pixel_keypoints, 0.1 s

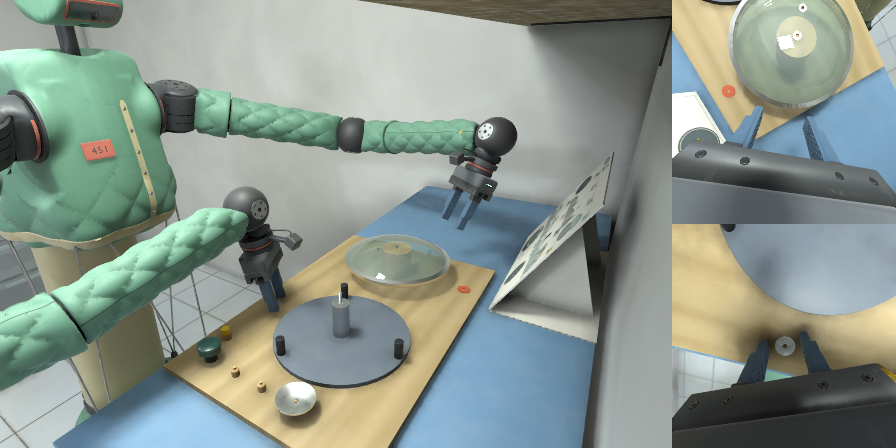R -126 159 855, 23 91 36, -13 39 -91, 43. L 280 -11 960, -38 89 26, -26 -37 89, 57. Base. Camera 1325, -3 -92 -39

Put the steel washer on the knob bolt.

R423537501442606480439616522 L639423500 B500500500
